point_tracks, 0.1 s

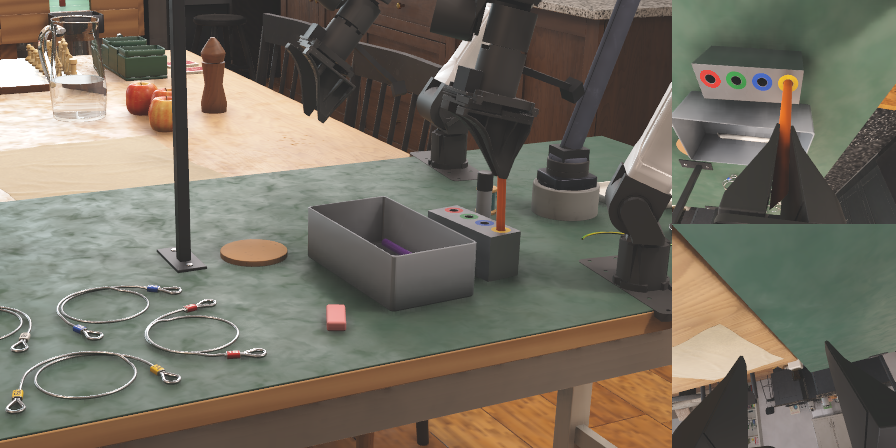R -31 -185 1853, -59 81 0, 32 24 -92, 75. L 209 -70 1406, -24 95 19, 41 28 -87, 10. Camera 505, 2 -95 -31
0: (359.2, 52.9, 1.853)
1: (307.7, 107.3, 1.896)
2: (325.1, 115.5, 1.809)
10: (527.0, 74.0, 1.383)
11: (507.6, 170.3, 1.393)
12: (494.8, 164.8, 1.419)

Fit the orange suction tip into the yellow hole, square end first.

0: (359.2, 52.9, 1.853)
1: (307.7, 107.3, 1.896)
2: (325.1, 115.6, 1.809)
10: (527.7, 74.5, 1.383)
11: (505.7, 169.8, 1.397)
12: (497.2, 166.0, 1.414)
